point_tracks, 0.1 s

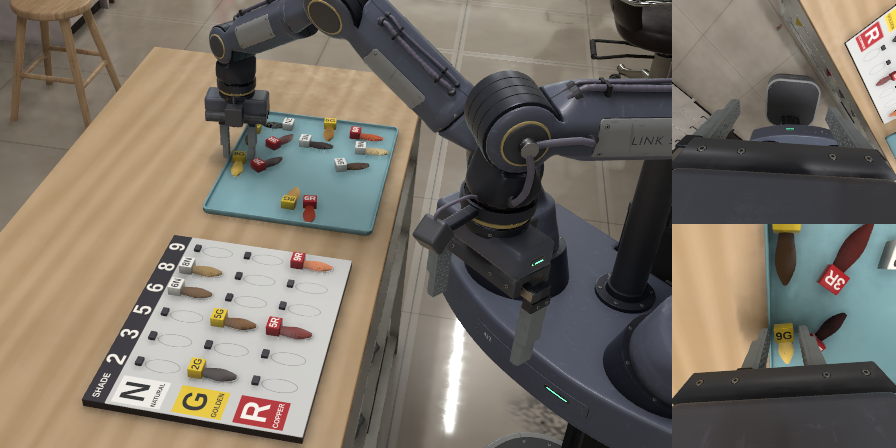R -181 -136 1656, -3 80 59, 100 7 -4, 36. L 142 92 884, -3 80 60, -59 -49 64, 110. Camera 1748, 3 -80 -59
0: (236.0, 93.0, 1.585)
1: (223.4, 149.2, 1.658)
2: (253.2, 151.1, 1.655)
10: (493.8, 218.0, 0.813)
11: (434.0, 279.9, 0.926)
12: (524.4, 352.9, 0.843)

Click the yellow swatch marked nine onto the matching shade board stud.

0: (236.5, 93.2, 1.585)
1: (233.4, 150.0, 1.657)
2: (244.0, 150.7, 1.656)
